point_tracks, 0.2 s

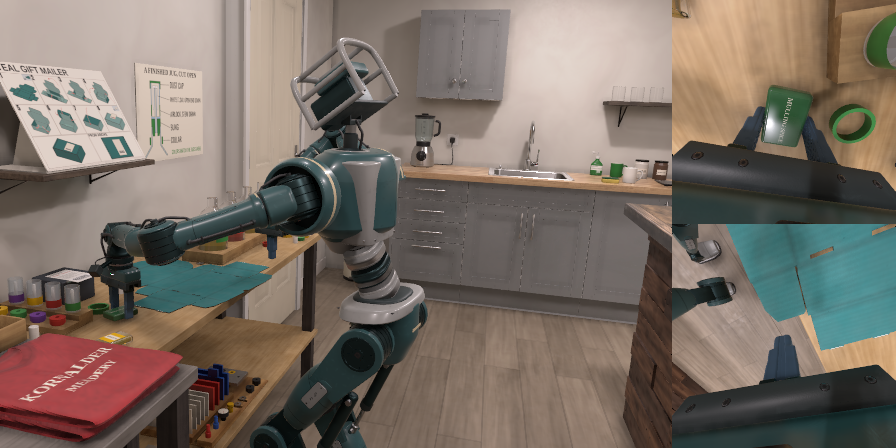R -215 104 1945, -3 98 20, -87 -12 48, 0. L -563 230 1524, -4 98 20, -81 -15 57, 49. Base. Camera 574, 4 -98 -20
0: (271.4, 218.9, 1.921)
1: (273.5, 254.4, 1.940)
2: (268.7, 253.5, 1.949)
10: (119.2, 266.4, 1.500)
11: (113.1, 307.3, 1.543)
12: (129.0, 313.5, 1.504)
base: (0.000, 0.000, 0.000)

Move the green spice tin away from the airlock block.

0: (271.5, 218.9, 1.921)
1: (273.6, 254.4, 1.940)
2: (268.7, 253.5, 1.949)
10: (118.9, 257.4, 1.495)
11: (113.9, 299.2, 1.536)
12: (127.5, 304.3, 1.502)
